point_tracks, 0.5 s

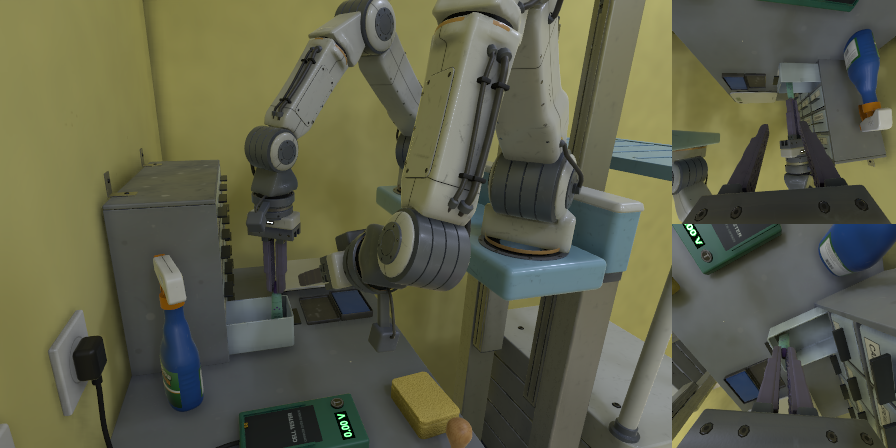R -107 108 728, -3 93 37, -96 -13 24, 8. L -19 74 582, -39 21 90, -90 13 -43, 44. Camera 461, 1 -95 -31
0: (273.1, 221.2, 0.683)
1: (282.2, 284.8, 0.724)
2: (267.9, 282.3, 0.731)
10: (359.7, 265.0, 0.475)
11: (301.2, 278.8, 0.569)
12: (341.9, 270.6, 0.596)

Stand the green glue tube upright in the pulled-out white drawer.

0: (273.5, 227.9, 0.681)
1: (280.7, 291.0, 0.723)
2: (270.2, 289.1, 0.728)
10: (359.6, 265.1, 0.475)
11: (301.2, 278.8, 0.569)
12: (341.9, 270.6, 0.596)
